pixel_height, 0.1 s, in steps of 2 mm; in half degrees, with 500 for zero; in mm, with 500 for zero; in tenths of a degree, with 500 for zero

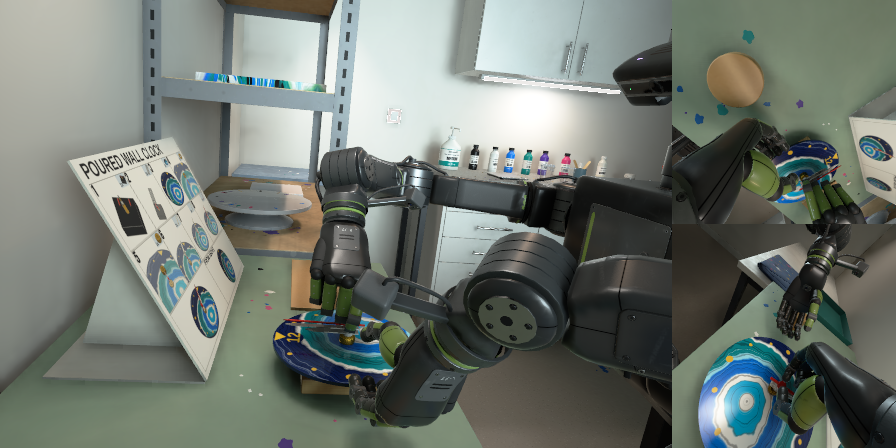R 39 278 559, -2 100 0, 5 1 -100, 1, tips 17 34 106, 18 57 108, 6 43 68, -10 41 61, -21 40 55. L 56 255 442, -33 25 91, 8 -95 29, 35, tips 15 -23 124, 21 -72 125, 4 -74 126, -12 -76 122, -27 -80 110. Base. Camera 1181, 2 24 97, 100 -9 0

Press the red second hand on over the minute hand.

R345325453500500500499t500503499i500496498m500500500r500500500l501499500 L365358463500500500499t500500500i500500500m500500500r500500500l500500500 B500500500
